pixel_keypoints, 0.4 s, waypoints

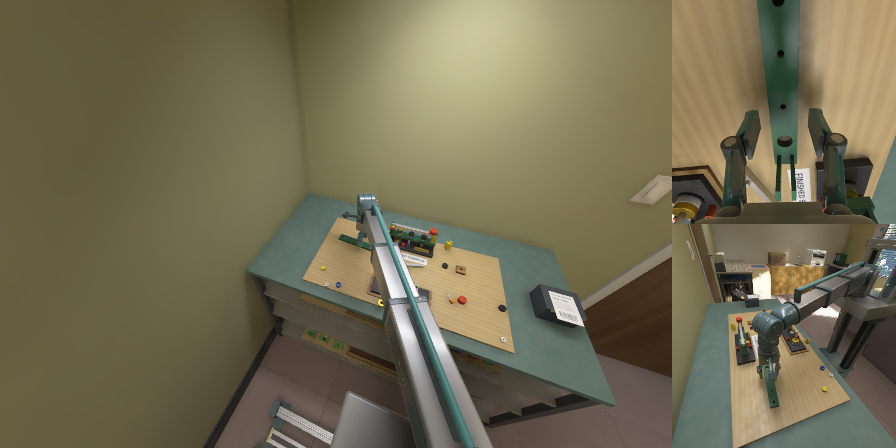R 125 75 1077, 0 73 68, 45 -61 65, 51. Base. Camera 844, 0 -73 -69

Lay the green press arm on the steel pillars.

R527500516 B500500500
